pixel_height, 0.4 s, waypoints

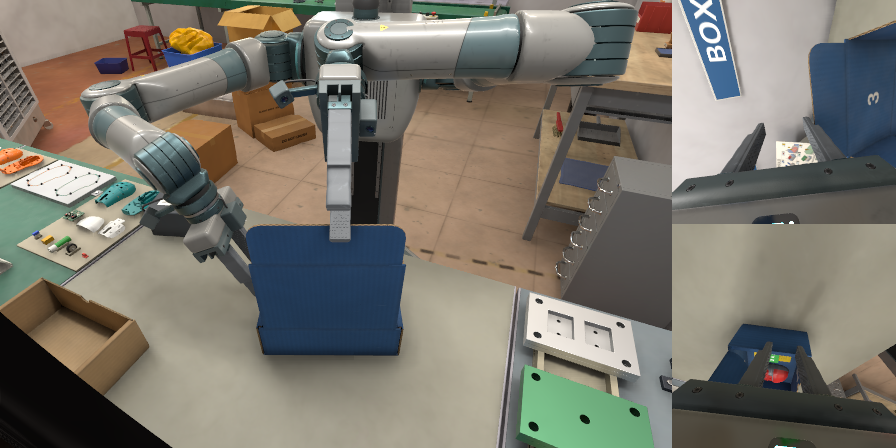R -145 506 471, 39 92 -1, 3 0 100, 44. L 0 254 328, -2 42 -91, 1 91 42, 70. Base. Camera 595, -1 63 78, 100 1 0

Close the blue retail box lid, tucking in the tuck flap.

R260280080500499502501 L339210328500499500500 B500500500
